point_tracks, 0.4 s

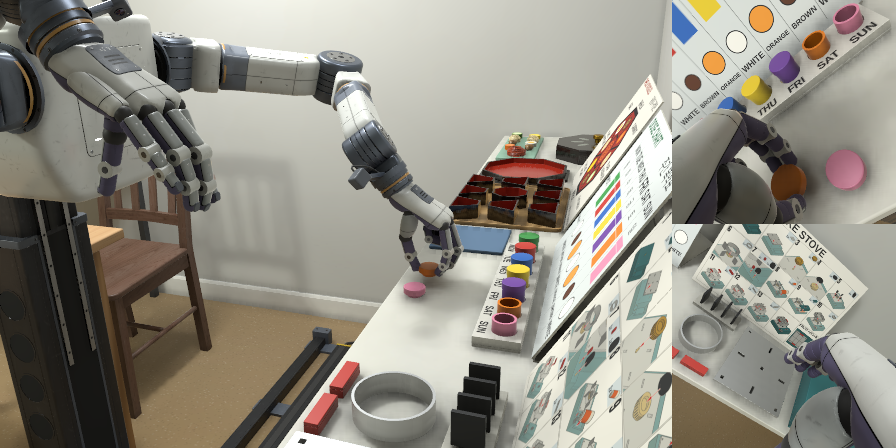R -172 -34 599, 5 94 33, 92 8 -38, 96, tips 15 -12 123, 21 106 124, 4 106 125, -13 107 122, -28 104 102. L 155 70 1064, 5 94 33, -92 -9 38, 27, tips 16 -28 124, 24 -68 125, 6 -70 125, -10 -40 62, -21 -39 57. Base. Camera 459, -5 -94 -33
0: (134.8, 57.5, 0.559)
1: (106.4, 183.5, 0.621)
2: (205.7, 191.2, 0.577)
3: (0.015, -0.012, 0.123)
4: (0.021, 0.106, 0.124)
5: (0.004, 0.106, 0.125)
6: (-0.013, 0.107, 0.122)
7: (-0.028, 0.104, 0.102)
10: (427.0, 196.3, 1.024)
11: (413.5, 262.7, 1.072)
12: (440.4, 265.8, 1.055)
13: (0.016, -0.028, 0.124)
14: (0.024, -0.068, 0.125)
15: (0.006, -0.070, 0.125)
16: (-0.010, -0.040, 0.062)
17: (-0.021, -0.039, 0.057)
base: (0.000, 0.000, 0.000)

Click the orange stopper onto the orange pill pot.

0: (134.7, 57.3, 0.559)
1: (106.3, 183.3, 0.621)
2: (205.6, 191.0, 0.577)
10: (450.4, 180.9, 0.967)
11: (439.6, 252.2, 1.012)
12: (459.0, 254.3, 1.001)
13: (0.019, -0.065, 0.107)
14: (0.022, -0.050, 0.119)
15: (0.006, -0.051, 0.117)
16: (-0.010, -0.040, 0.058)
17: (-0.021, -0.039, 0.054)
